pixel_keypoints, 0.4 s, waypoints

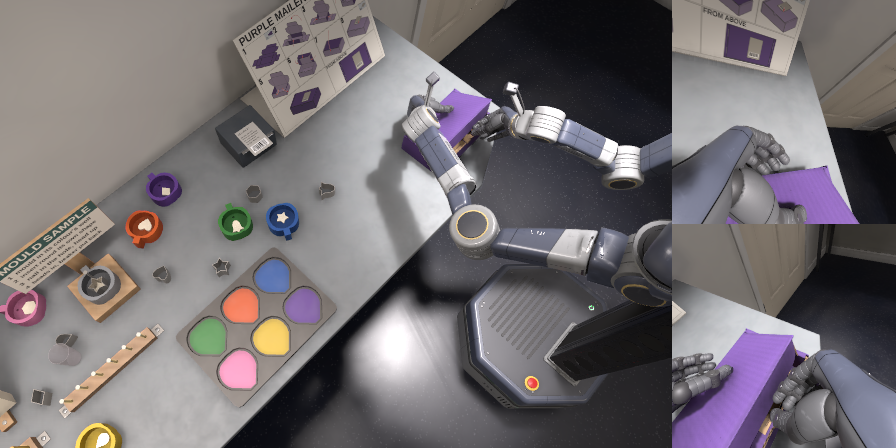R 371 -247 1296, -65 24 72, 49 -60 63, 4, tips 15 38 124, 21 57 126, 4 57 126, -13 57 121, -28 59 109. L 282 -322 1335, 75 -16 64, 64 42 -65, 50, tips 16 -14 124, 21 -79 125, 4 -80 125, -13 -80 122, -27 -82 109. Base. Camera 1183, 1 -40 -92

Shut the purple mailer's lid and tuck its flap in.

R680334506638367504641358507t500500500i500505501m500500499r500500500l500500500 L576329500612332508594320500t495499500r500502500l499499500 B500500500
